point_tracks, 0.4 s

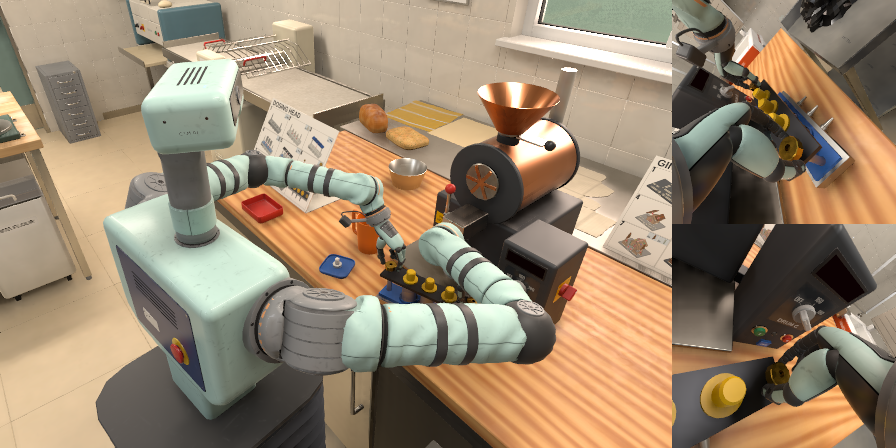R 314 177 1041, 1 82 57, 100 0 -1, 18, tips 13 18 104, 13 61 106, 5 37 62. L 137 102 1151, 1 82 57, -76 -36 53, 18, tips 13 -18 104, 13 -62 105, 5 -37 62. Base. Camera 870, -1 -82 -57
0: (481.6, 260.1, 0.972)
1: (463.9, 300.6, 1.041)
2: (480.8, 300.6, 1.041)
3: (0.013, 0.018, 0.104)
4: (0.013, 0.061, 0.106)
5: (0.005, 0.037, 0.062)
10: (392.2, 224.7, 1.082)
11: (383.1, 260.4, 1.161)
12: (395.7, 266.6, 1.141)
13: (0.013, -0.018, 0.104)
14: (0.013, -0.062, 0.105)
15: (0.005, -0.037, 0.062)
base: (0.000, 0.000, 0.000)

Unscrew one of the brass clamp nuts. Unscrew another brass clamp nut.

0: (481.5, 260.4, 0.971)
1: (468.0, 301.2, 1.040)
2: (476.8, 301.3, 1.039)
3: (0.014, 0.035, 0.100)
4: (0.015, 0.044, 0.100)
5: (0.005, 0.037, 0.060)
10: (392.2, 224.9, 1.081)
11: (386.2, 262.1, 1.155)
12: (392.8, 265.5, 1.144)
13: (0.014, -0.034, 0.101)
14: (0.015, -0.046, 0.102)
15: (0.005, -0.036, 0.060)
